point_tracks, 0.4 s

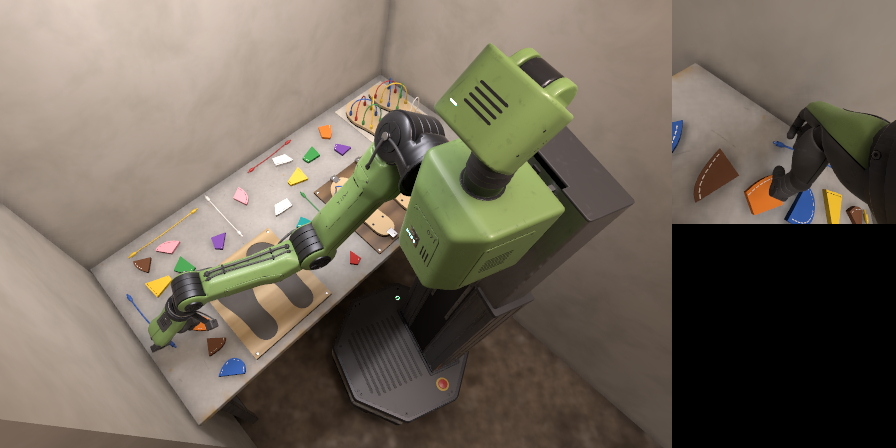R -394 281 1054, -2 35 94, -81 55 -22, 30, tips 16 14 110, 16 76 109, 6 44 75, -10 40 66. Base. Camera 1105, 1 -49 -87
0: (161.0, 329.3, 0.942)
1: (187.5, 328.5, 1.060)
2: (169.8, 340.6, 1.049)
3: (0.016, 0.014, 0.110)
4: (0.016, 0.076, 0.109)
5: (0.006, 0.044, 0.075)
6: (-0.010, 0.040, 0.066)
base: (0.000, 0.000, 0.000)

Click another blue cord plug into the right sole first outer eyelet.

0: (159.6, 330.4, 0.944)
1: (181.7, 333.5, 1.059)
2: (170.3, 340.7, 1.051)
3: (0.017, 0.030, 0.107)
4: (0.017, 0.066, 0.108)
5: (0.006, 0.044, 0.074)
